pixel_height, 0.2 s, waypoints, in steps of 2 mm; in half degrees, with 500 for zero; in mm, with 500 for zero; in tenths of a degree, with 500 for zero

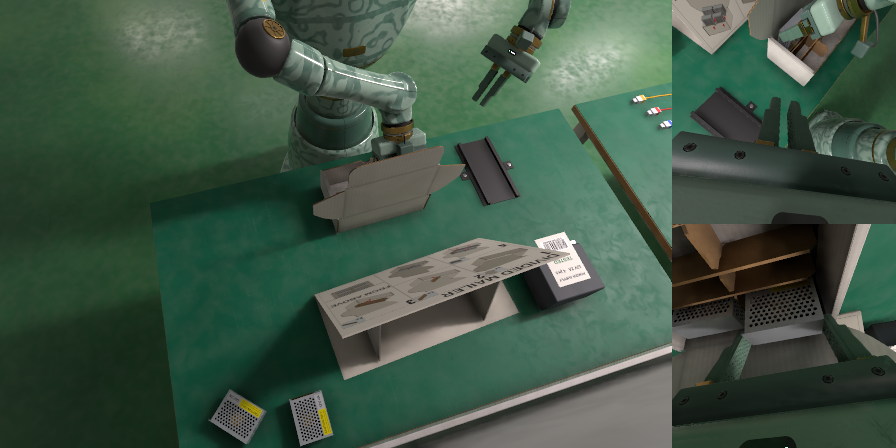R 173 838 497, 17 83 -53, 95 1 31, 86. L 343 725 657, -47 74 -48, -71 0 70, 10. Base. Camera 1737, 2 90 43, 100 -3 0

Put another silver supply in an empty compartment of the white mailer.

R399188442500500500484 L480097506
